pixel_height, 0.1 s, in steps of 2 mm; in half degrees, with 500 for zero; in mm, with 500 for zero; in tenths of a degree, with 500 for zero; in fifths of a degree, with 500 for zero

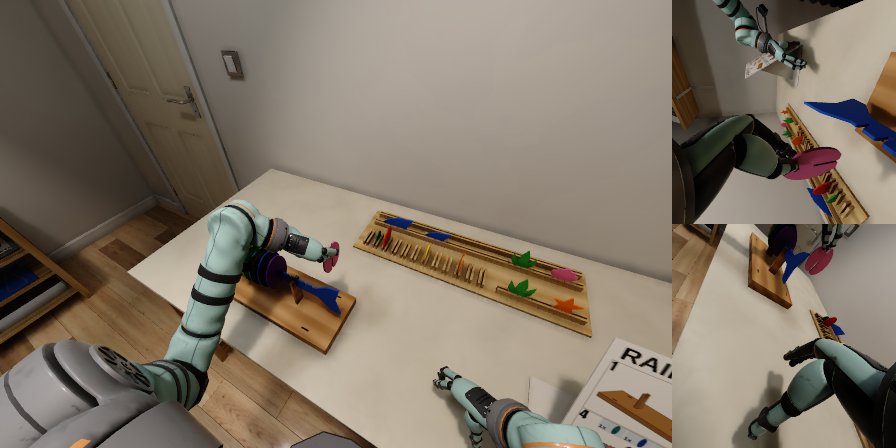R 185 571 121, 0 100 0, -35 0 94, 81, tips 13 -11 103, 18 88 105, 3 89 106. L -45 432 380, 39 74 55, -87 9 49, 1, tips 12 -32 105, 18 -44 106, 3 -46 105. Base. Head 30 37. Camera 1394, -4 67 74, 100 5 0

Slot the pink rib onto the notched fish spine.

R455408412t500500499i500501500m500499500 L301250487499497499499t501493498i500501499m500502499 B500500500
